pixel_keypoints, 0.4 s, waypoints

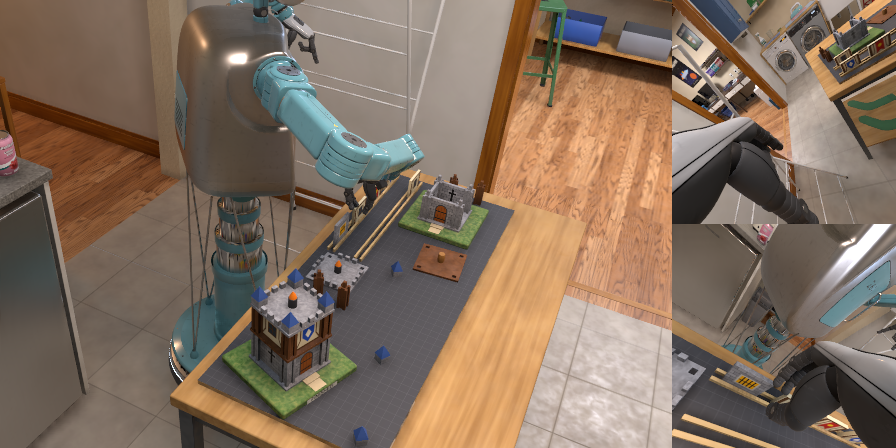R 60 -44 1727, -7 82 57, -75 -42 51, 21, tips 15 29 124, 24 65 126, 7 65 125. L -115 -539 2200, -8 82 57, -99 -10 2, 64, tips 15 8 124, 15 -100 126, 6 -43 74. Base. Camera 1059, 7 -82 -57

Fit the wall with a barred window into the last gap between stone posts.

R510419496514484498499476494i500499500m500500500 L466197500452250500476254500t500499500i500498500m500500500
